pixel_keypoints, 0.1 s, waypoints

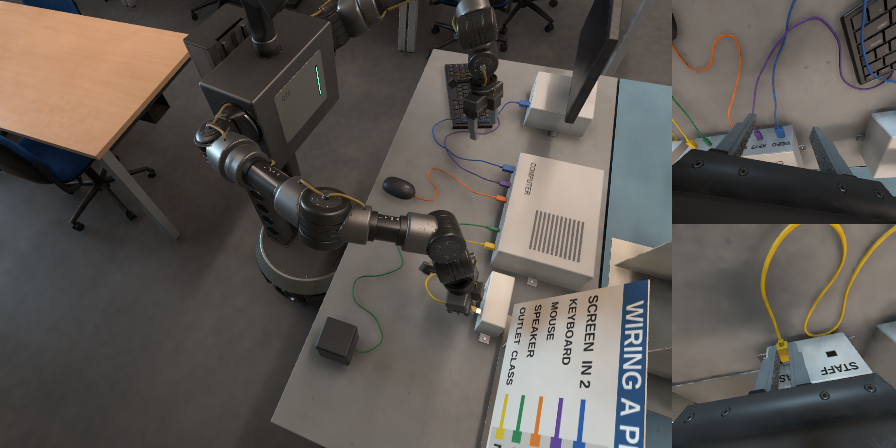R 324 202 980, 40 58 71, 37 -81 46, 14. L 422 -277 1156, 26 66 71, 75 -60 28, 75. Base. Camera 1868, -10 -52 -85

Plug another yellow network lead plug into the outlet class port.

R625588500634628502635618496 L645299501656342501635368501 B500500500
